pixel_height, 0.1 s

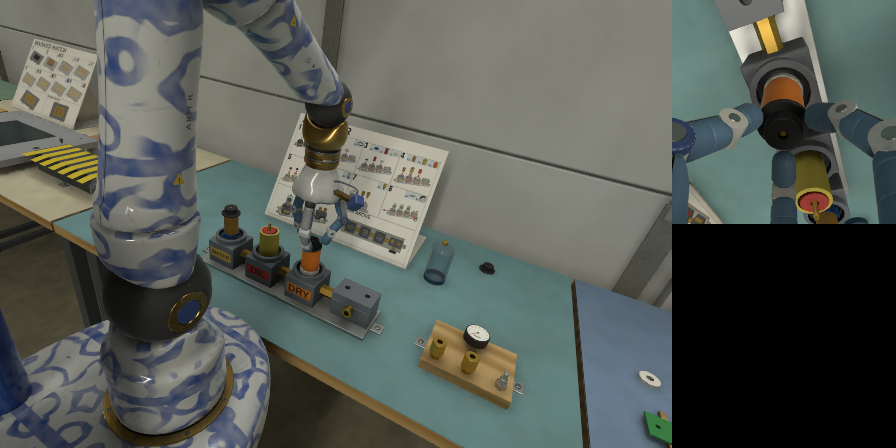R 3 369 600, 0 100 0, -97 0 -24, 34, tips 0 -25 147, 21 12 147, -22 13 147. Base. Camera 510, 6 48 87, 99 -13 0

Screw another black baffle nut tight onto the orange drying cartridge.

R311238141500453500499i500500500m500500500 B500500500
